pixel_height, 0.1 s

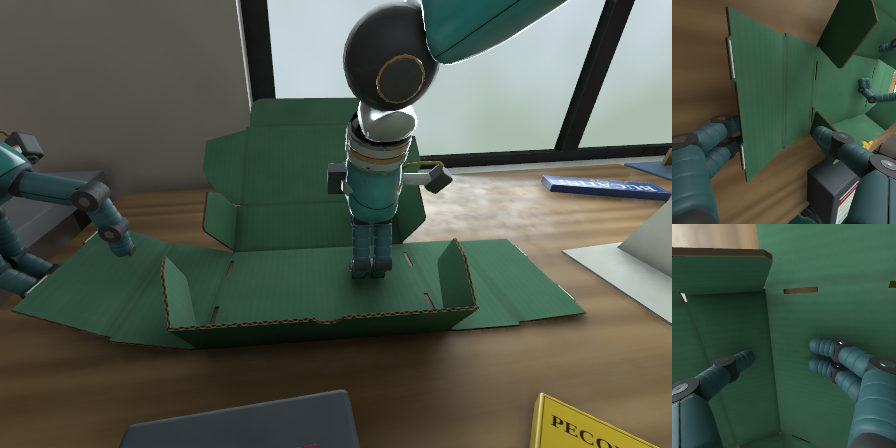R 33 226 345, -4 94 35, 8 35 -93, 56, tips 0 -39 138, 12 34 137, -12 34 137. L -234 183 240, 53 84 10, 85 -53 4, 61, tips 0 39 138, 12 -39 139, -12 -38 139. Base. Head -7 29. Camera 246, 0 49 87, 100 0 0

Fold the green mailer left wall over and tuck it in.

R359248014500500500505t500500500i500506502m500506502 L104233095511500503499t500500500i500501499m500500500 B500500500
